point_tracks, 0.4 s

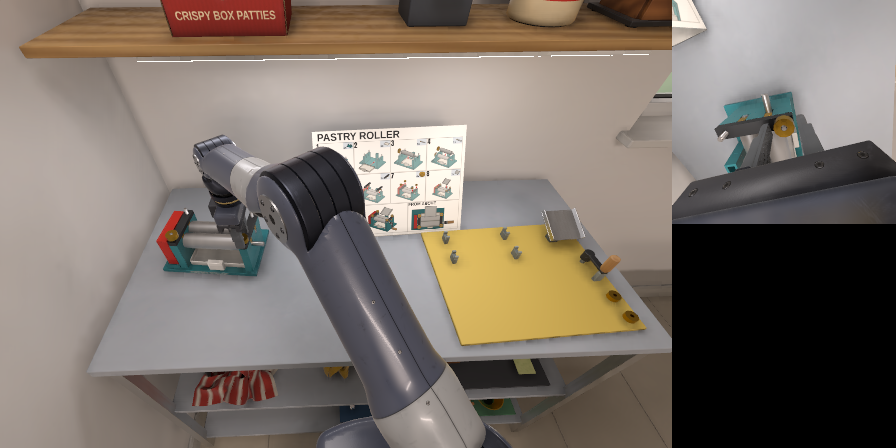R -224 29 778, 0 69 72, 3 72 -69, 36. Base. Head -3 46. Camera 718, 0 -69 -72
0: (228.8, 197.4, 0.691)
1: (242.6, 226.7, 0.797)
2: (238.5, 244.5, 0.758)
base: (0.000, 0.000, 0.000)
head: (-0.047, 0.803)

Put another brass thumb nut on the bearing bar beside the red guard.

0: (228.8, 188.0, 0.669)
1: (242.8, 219.0, 0.776)
2: (239.3, 237.0, 0.737)
